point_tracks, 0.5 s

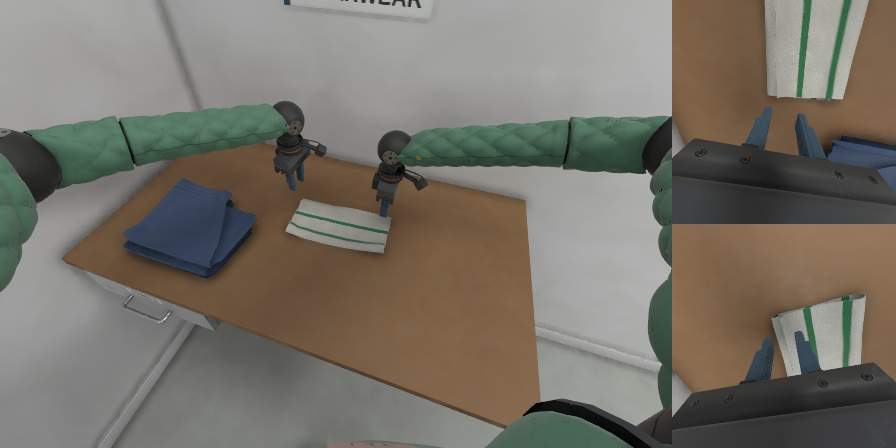R 146 -47 907, 0 66 75, -31 71 -63, 30. L -117 -126 910, 2 62 79, -48 70 -54, 34. Base. Head -10 48. Camera 1511, 0 -66 -75
0: (389.5, 175.8, 0.817)
1: (385.8, 201.6, 0.923)
2: (382.2, 213.1, 0.891)
10: (290.3, 148.3, 0.816)
11: (290.6, 186.6, 0.896)
12: (300.5, 175.4, 0.924)
base: (0.000, 0.000, 0.000)
head: (-0.175, 0.836)

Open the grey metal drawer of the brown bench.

0: (389.7, 175.8, 0.818)
1: (385.9, 201.6, 0.923)
2: (382.3, 213.1, 0.892)
10: (288.0, 146.2, 0.806)
11: (288.3, 184.9, 0.887)
12: (298.9, 173.7, 0.915)
